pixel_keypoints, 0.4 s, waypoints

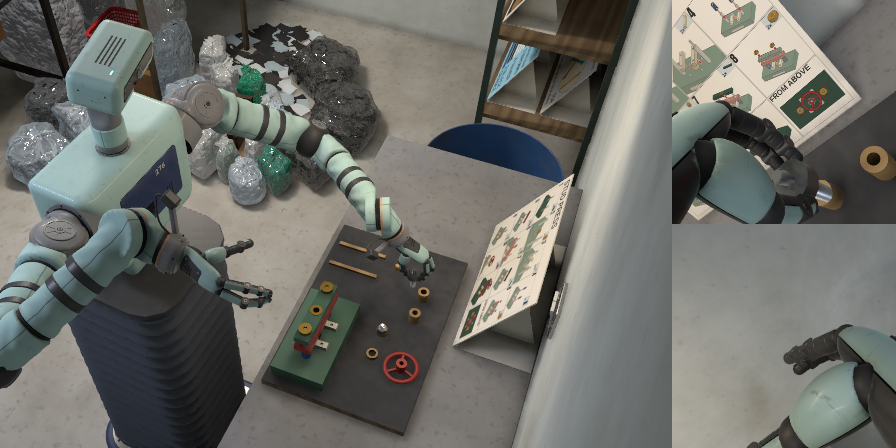R -123 70 1197, 89 -6 45, 33 77 -55, 81, tips 13 -10 103, 18 89 104, 3 90 105. L 186 119 1853, -1 66 75, -98 -16 13, 25, tips 12 -19 104, 21 -56 106, 5 -58 105. Base. Camera 1608, 1 -66 -75

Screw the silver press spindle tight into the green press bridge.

R344577500 L554515459544563461557568461t502483495i498509497m499508497 B500500500
